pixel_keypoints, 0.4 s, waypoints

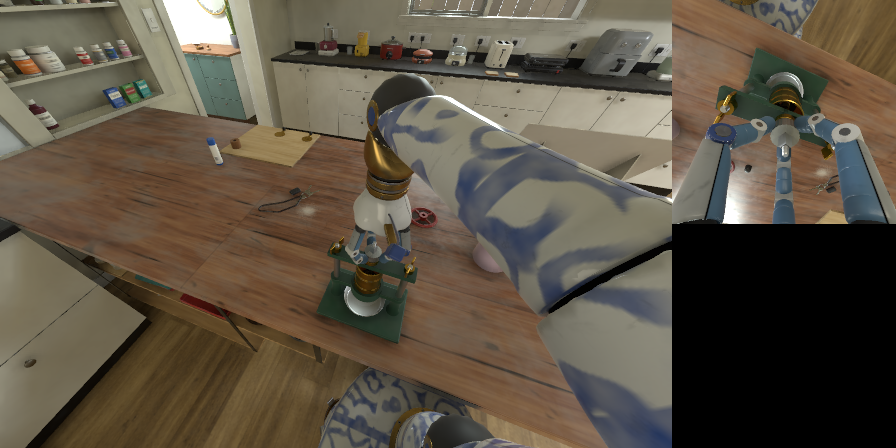R 71 54 433, -1 70 71, -88 -34 33, 25, tips 0 -20 146, 18 11 145, -18 10 146. Base. Head 20 46. Camera 557, 0 -70 -72

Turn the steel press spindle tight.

R546470499538552492534533507t500520490i478487487m523487486 B500500500
